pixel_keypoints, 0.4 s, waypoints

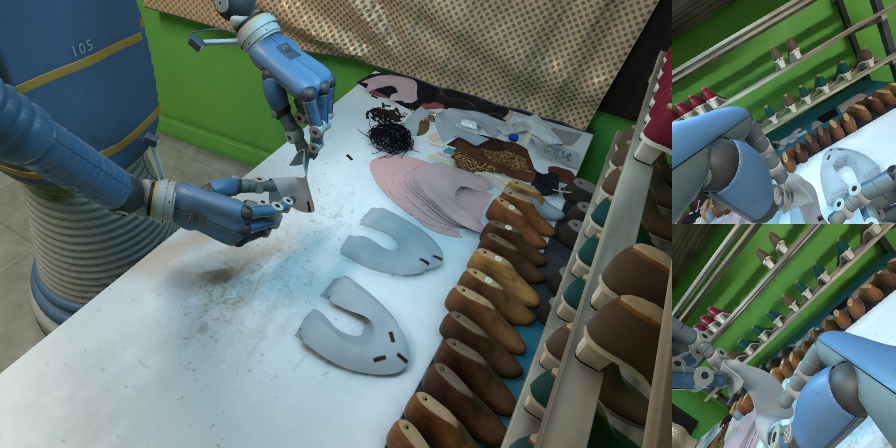R -127 -65 1092, 70 -25 66, 66 59 -47, 15, tips 26 46 198, 28 104 200, 11 70 119, -18 64 106. L -66 -160 1031, 11 83 54, -82 -23 52, 0, tips 26 -71 195, 29 -96 198, 11 -72 101, -19 -68 90. Camera 916, 11 -69 -72

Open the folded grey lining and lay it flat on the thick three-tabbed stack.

R364498432407481447416491449t500501500i500500500m500501499r500500500 L459298500463382501472384498t504476490i504525490m500501500r500500500
